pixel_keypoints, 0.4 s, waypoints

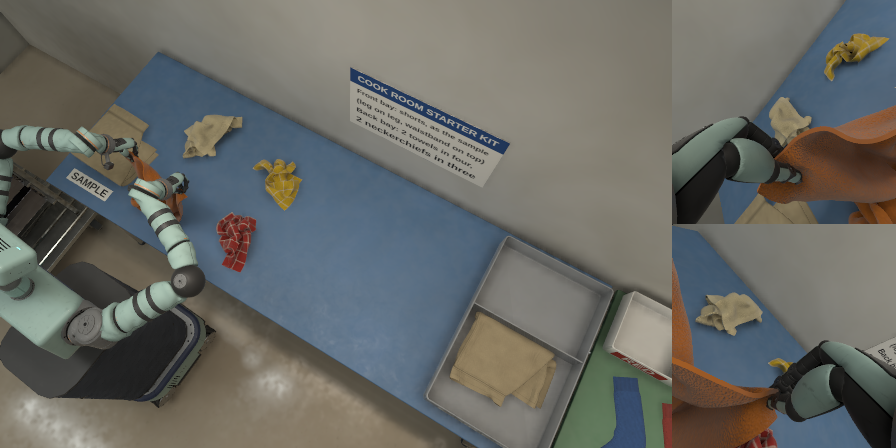R -504 -112 1581, 2 35 94, 51 -81 29, 0, tips 12 32 104, 18 40 105, 4 40 104. L -680 -222 1625, -5 45 89, -64 68 -37, 0, tips 13 -33 106, 19 -44 106, 3 -41 106. Base. Camera 1707, -2 -34 -94

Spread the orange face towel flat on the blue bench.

R331411472342441474346433474t506534480i496476485m500490494 L280358473292393477297387476t505457476i495528484m502514491 B500500500
